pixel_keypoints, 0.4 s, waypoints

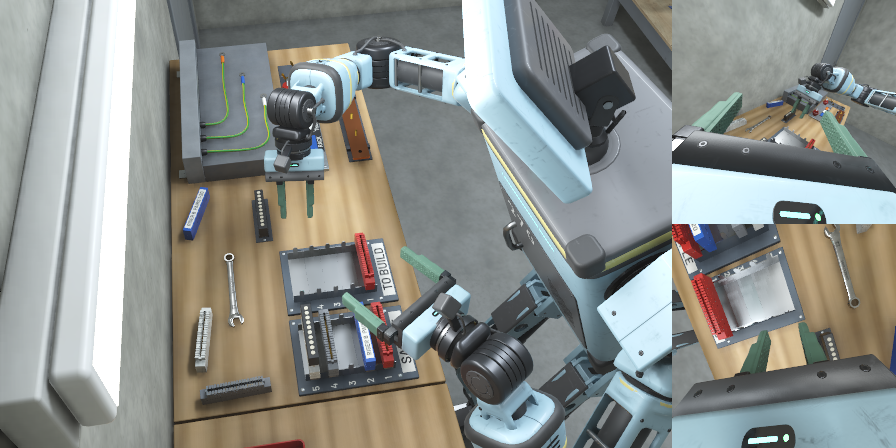R -77 -26 1320, 2 89 45, -100 3 -3, 40. L 64 79 971, -69 -52 51, 72 -53 45, 110. Base. Camera 1122, 0 -63 -77

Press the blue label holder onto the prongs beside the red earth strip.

R393358534409443530380441534 L606653500 B500500500
